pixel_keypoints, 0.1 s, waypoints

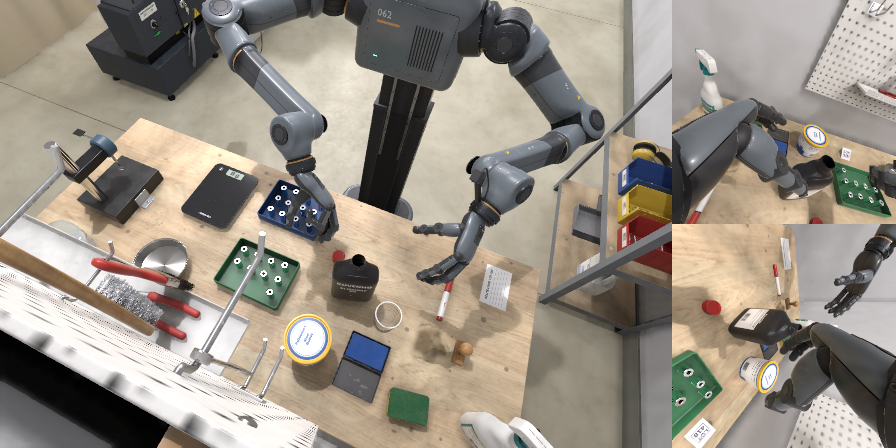R -67 11 785, -37 87 31, 92 38 5, 66, tips 17 6 124, 27 88 125, 6 88 124, -13 41 67. L 186 61 730, -82 25 52, -2 -91 42, 90, tips 17 7 124, 28 -100 125, 6 -100 125, -17 -100 121. Camera 943, 4 -50 -87

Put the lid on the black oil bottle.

R490440516457496536493515538t500500500i500500500m500500500r500500500 L625540556569521552575594551t500500500i500500500m500500500r500500500
